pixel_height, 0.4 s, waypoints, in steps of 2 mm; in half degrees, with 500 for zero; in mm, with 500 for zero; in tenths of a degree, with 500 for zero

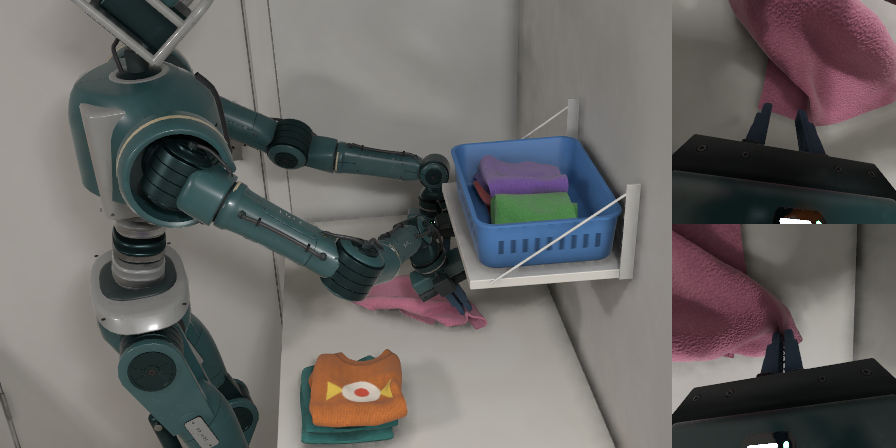R 174 1050 1552, 47 88 10, 88 -47 4, 4. L 132 1038 1699, -3 99 -11, -99 -1 14, 34. Base. Camera 1845, -4 48 88, 100 8 0

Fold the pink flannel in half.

R463306396500500500522 L435263404 B500500500
